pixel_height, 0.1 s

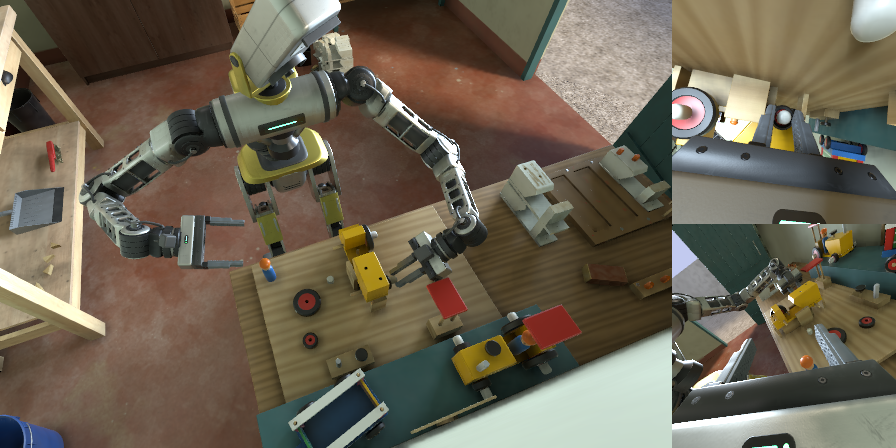R -252 702 402, 96 27 11, 4 26 -96, 83. L 117 846 375, -77 56 -30, 35 -1 -94, 25. Base. Camera 918, -4 84 54, 100 5 0

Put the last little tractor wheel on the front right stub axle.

R253252185512503514500 L404271080492503496500 B500500500
